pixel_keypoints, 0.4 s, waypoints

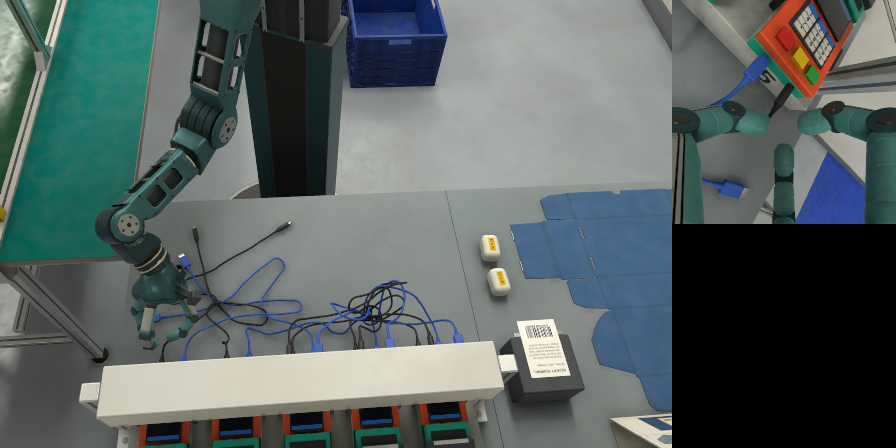R -336 225 1026, -11 96 24, -89 1 -45, 27, tips 0 -22 136, 19 11 136, -19 11 136. Base. Camera 1086, 4 -52 -85

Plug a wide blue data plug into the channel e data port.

R335561503332646502314645510t500506498i493496496m507496496 B500500500
